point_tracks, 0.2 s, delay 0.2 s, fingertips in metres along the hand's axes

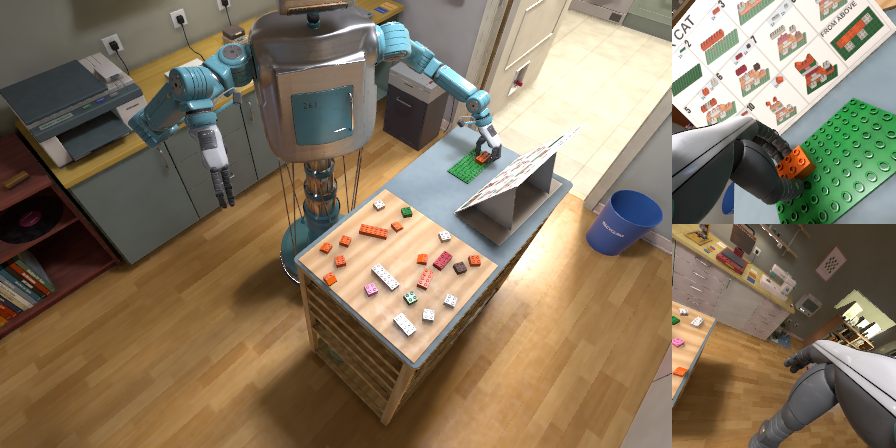R -253 -93 899, 1 60 80, 26 77 -58, 96, tips 15 -12 123, 21 106 124, 4 106 125. L 585 -263 1543, 0 60 80, -69 -57 44, 29, tips 16 -23 125, 24 -66 125, 6 -66 125. Base. Camera 1099, -1 -61 -80
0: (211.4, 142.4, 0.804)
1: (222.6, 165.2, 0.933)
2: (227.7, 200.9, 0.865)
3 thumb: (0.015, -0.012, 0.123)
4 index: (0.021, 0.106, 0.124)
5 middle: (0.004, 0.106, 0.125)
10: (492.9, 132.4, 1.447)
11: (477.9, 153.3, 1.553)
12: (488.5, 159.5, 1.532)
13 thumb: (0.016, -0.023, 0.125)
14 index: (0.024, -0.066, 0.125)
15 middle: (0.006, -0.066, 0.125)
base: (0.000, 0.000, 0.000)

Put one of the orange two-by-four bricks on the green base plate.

0: (211.3, 142.4, 0.803)
1: (222.5, 165.3, 0.933)
2: (227.5, 201.0, 0.865)
10: (493.7, 130.1, 1.439)
11: (477.9, 150.9, 1.546)
12: (490.1, 157.9, 1.522)
13 thumb: (0.016, -0.019, 0.125)
14 index: (0.024, -0.070, 0.125)
15 middle: (0.006, -0.070, 0.125)
